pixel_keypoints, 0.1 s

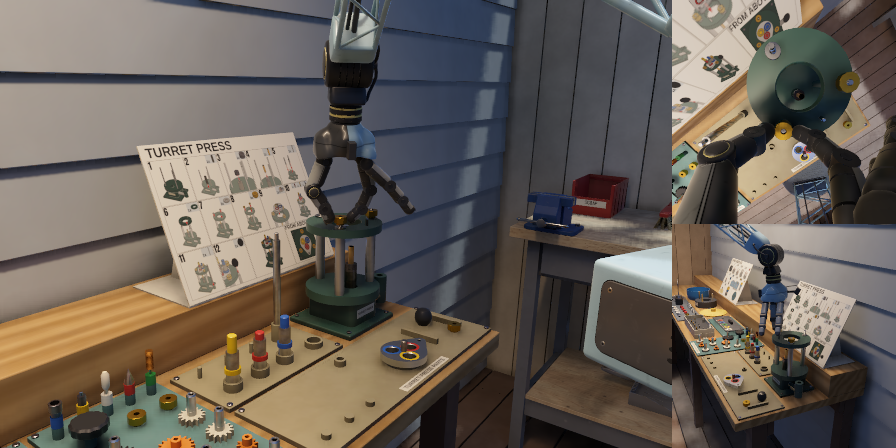R 10 -23 1130, -4 93 37, 98 -4 21, 22, tips 0 -24 177, 30 126 155, 0 21 178, -30 126 155. Camera 488, 2 -97 -24

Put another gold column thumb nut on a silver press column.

R503391501497481506511482495t500505498i500500500m500492497r500500500
